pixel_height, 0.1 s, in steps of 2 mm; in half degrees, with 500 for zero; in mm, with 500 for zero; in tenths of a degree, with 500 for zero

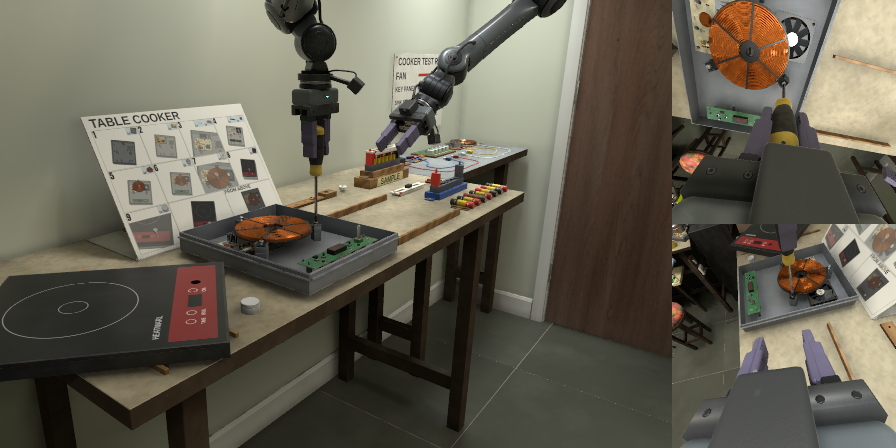R 130 205 1242, -56 54 -62, -74 0 67, 46. L -38 193 1101, 1 100 0, 57 -1 82, 31. Base. Camera 1195, 0 30 95, 100 -2 0

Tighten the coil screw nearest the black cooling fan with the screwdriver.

R390145495500500500500 L315150500500557500469 B500500500
